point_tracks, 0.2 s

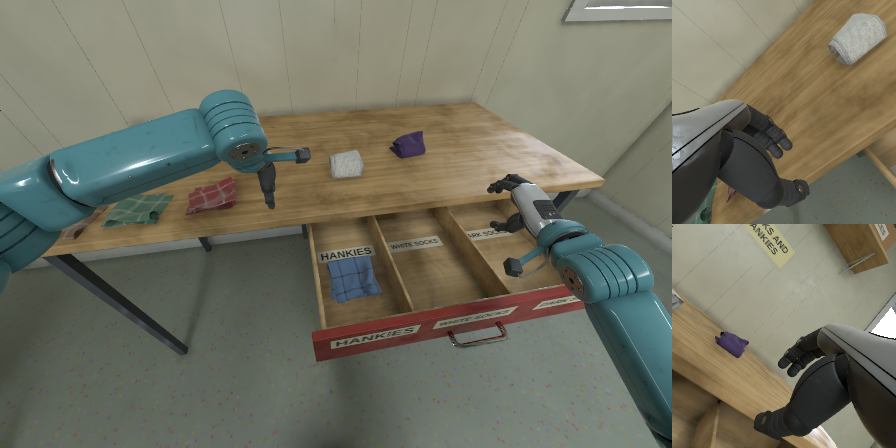R 347 -37 525, 0 0 100, 0 -100 0, 59, tips 15 10 124, 21 84 125, 4 84 125. L -143 -64 525, 0 69 72, 25 70 -67, 40, tips 15 -19 124, 21 -74 125, 4 -75 125. Base. Head 0 45. Camera 1226, 0 -71 -71
0: (541.8, 201.2, 0.405)
1: (494.5, 224.1, 0.526)
2: (494.5, 187.6, 0.525)
3: (0.015, 0.010, 0.124)
4: (0.021, 0.084, 0.125)
5: (0.004, 0.084, 0.125)
10: (256.3, 142.3, 0.439)
11: (270.2, 202.7, 0.505)
12: (268.2, 185.6, 0.546)
13: (0.015, -0.019, 0.124)
14: (0.021, -0.074, 0.125)
15: (0.004, -0.075, 0.125)
base: (0.000, 0.000, 0.000)
head: (-0.001, 0.784)

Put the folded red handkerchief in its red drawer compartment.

0: (541.9, 201.1, 0.405)
1: (494.6, 224.2, 0.525)
2: (494.6, 187.4, 0.525)
3: (0.015, 0.009, 0.124)
4: (0.021, 0.085, 0.125)
5: (0.004, 0.085, 0.125)
10: (234.1, 137.6, 0.449)
11: (251.0, 198.4, 0.511)
12: (249.9, 181.9, 0.555)
13: (0.015, -0.017, 0.124)
14: (0.021, -0.076, 0.125)
15: (0.004, -0.077, 0.125)
